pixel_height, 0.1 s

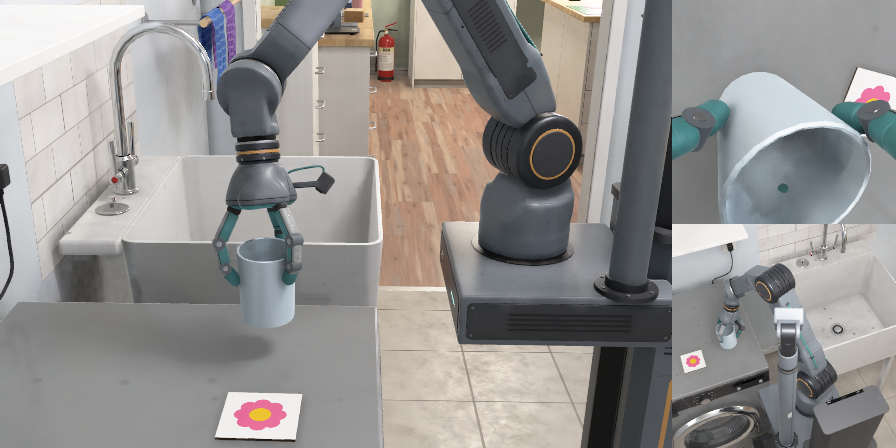R -93 460 998, 7 96 -28, -29 -25 -92, 72, tips 0 -47 146, 37 21 147, -38 21 146. Camera 577, 0 36 93, 100 0 0

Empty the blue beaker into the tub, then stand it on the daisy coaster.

R263295115496499500485t500515497i481488496m519488495
